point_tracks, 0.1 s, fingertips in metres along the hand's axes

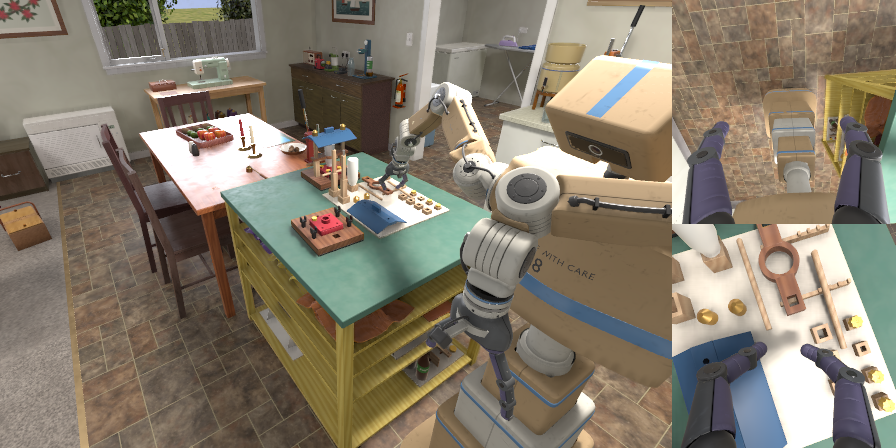R 230 -154 1513, -8 54 84, 98 -11 16, 39, tips 0 -28 146, 0 27 146. L 204 232 571, 2 85 53, -53 -44 72, 126, tips 0 75 146, 0 -74 147. Base. Camera 768, -2 -85 -53
0: (396.9, 166.5, 1.413)
1: (383.7, 186.5, 1.509)
2: (397.3, 185.2, 1.518)
3 thumb: (0.000, -0.028, 0.146)
4 index: (0.000, 0.027, 0.146)
10: (480.1, 316.8, 0.508)
11: (431.6, 339.8, 0.624)
12: (505.8, 409.2, 0.519)
13 thumb: (0.000, 0.075, 0.146)
14 index: (0.000, -0.074, 0.147)
base: (0.000, 0.000, 0.000)

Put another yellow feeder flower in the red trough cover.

0: (404.7, 166.0, 1.438)
1: (393.0, 184.5, 1.540)
2: (406.8, 184.1, 1.541)
3 thumb: (0.000, -0.029, 0.146)
10: (480.2, 316.7, 0.508)
11: (431.6, 339.8, 0.624)
12: (505.9, 409.1, 0.519)
